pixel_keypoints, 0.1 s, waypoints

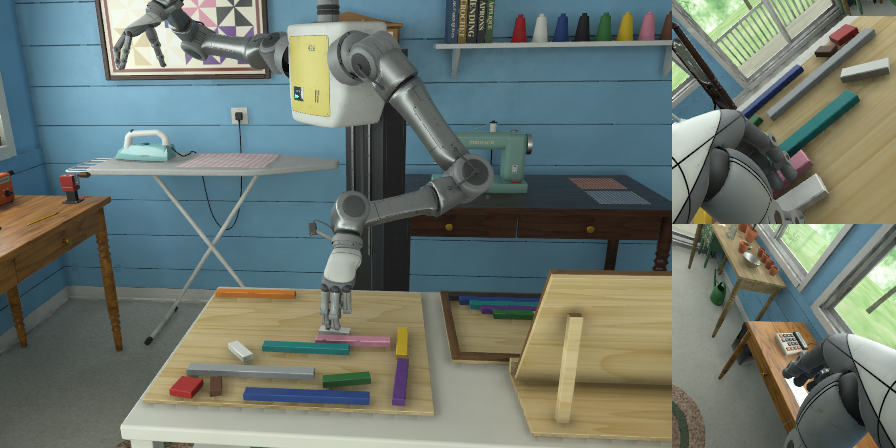R -570 -474 1652, 1 95 31, -84 18 -51, 104, tips 9 -10 133, 25 112 135, 7 113 135, -11 113 131. L -2 199 1185, 2 95 31, 20 -31 93, 28, tips 15 -28 134, 25 -73 135, 6 -73 135, -11 -44 71. Base. Camera 604, -2 -95 -31

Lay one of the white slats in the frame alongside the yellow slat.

R303196500 L494563500497633498494648503t500497500i500500500m500501500r500500500 B500500500
